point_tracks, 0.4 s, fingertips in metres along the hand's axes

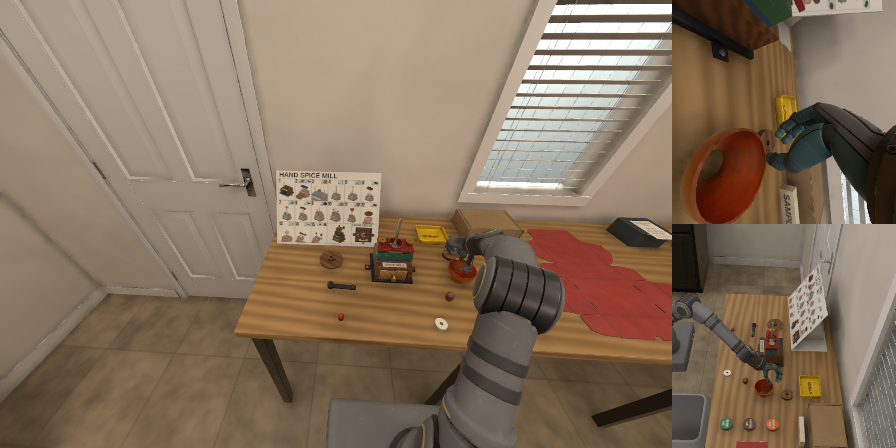R 427 107 793, 40 57 72, -44 -57 70, 23, tips 13 22 104, 20 57 105, 5 57 105. Base. Camera 662, 0 -78 -63
0: (455.0, 235.0, 0.707)
1: (460.6, 257.2, 0.778)
2: (450.8, 249.2, 0.808)
3 thumb: (0.013, 0.022, 0.104)
4 index: (0.020, 0.057, 0.105)
5 middle: (0.005, 0.057, 0.105)
base: (0.000, 0.000, 0.000)

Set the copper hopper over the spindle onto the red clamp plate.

0: (453.2, 237.1, 0.710)
1: (459.0, 258.6, 0.781)
2: (449.8, 251.1, 0.809)
3 thumb: (0.013, 0.024, 0.104)
4 index: (0.020, 0.055, 0.105)
5 middle: (0.005, 0.055, 0.105)
